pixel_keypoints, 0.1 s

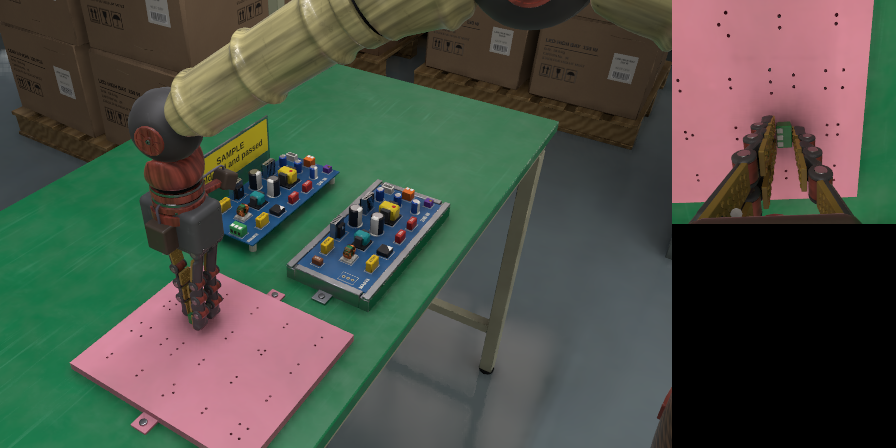R -190 112 885, -1 80 60, -85 -32 42, 16. Camera 659, 1 -80 -60

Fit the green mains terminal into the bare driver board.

R348512497369623498351610496
